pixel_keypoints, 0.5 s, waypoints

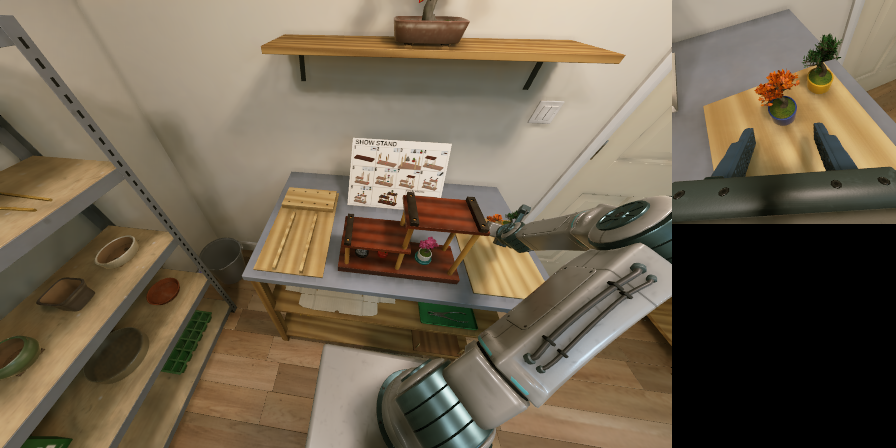R 606 26 850, 35 -6 93, 89 34 -32, 64. Base. Camera 721, 0 -69 -73

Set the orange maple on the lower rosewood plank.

R660509607 B500500501
